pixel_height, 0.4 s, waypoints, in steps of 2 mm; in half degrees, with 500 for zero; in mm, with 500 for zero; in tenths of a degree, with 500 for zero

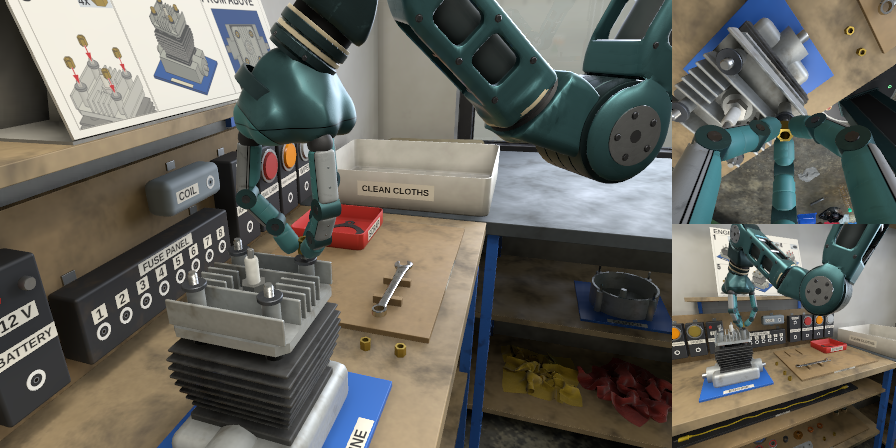R -35 171 401, 0 100 0, 100 0 2, 8, tips 0 -12 152, 12 7 152, -10 6 153. Base. Camera 1231, -1 37 93, 100 4 0

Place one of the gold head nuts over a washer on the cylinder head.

R302240528500545500492t500508496i489494494m511494494 B500500500
